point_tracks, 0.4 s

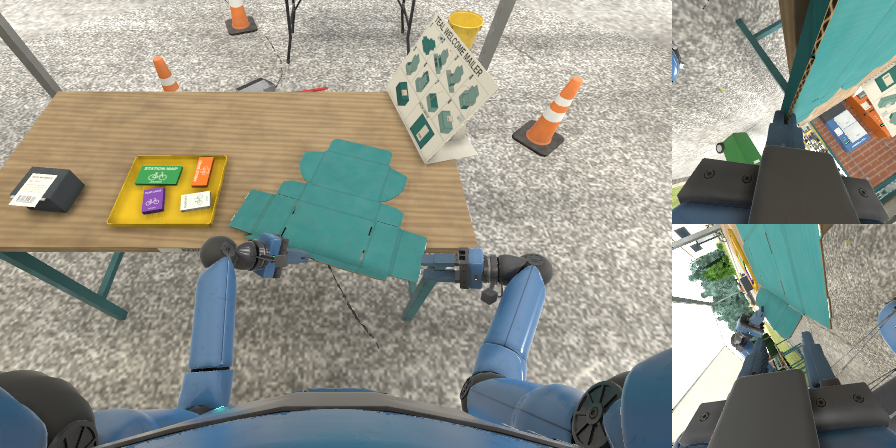R 223 106 799, -93 2 36, 26 72 64, 44. L -86 82 830, 68 10 73, 25 -96 -11, 3. Base. Head 0 57. Camera 1609, 0 -54 -84
0: (480.4, 268.1, 0.755)
1: (425.3, 257.9, 0.778)
2: (427.6, 274.7, 0.819)
10: (261.2, 254.3, 0.743)
11: (302.2, 251.3, 0.829)
12: (300.1, 259.8, 0.831)
base: (0.000, 0.000, 0.000)
head: (-0.001, 1.002)

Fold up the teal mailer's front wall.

0: (478.1, 269.0, 0.767)
1: (424.0, 259.1, 0.790)
2: (426.3, 275.5, 0.831)
10: (240.1, 264.8, 0.729)
11: (286.6, 269.1, 0.804)
12: (283.3, 276.2, 0.807)
